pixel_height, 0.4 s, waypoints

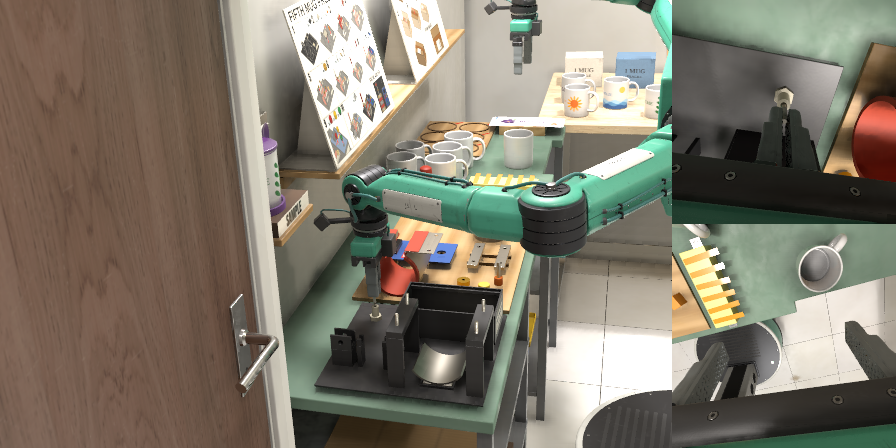R 452 542 2247, 0 100 0, 39 0 92, 110. L 20 771 1475, 1 100 0, 30 0 95, 4. Base. Camera 849, -3 39 92, 100 7 0

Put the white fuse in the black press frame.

R522063307500500500500 L373291070500500501496 B500499500
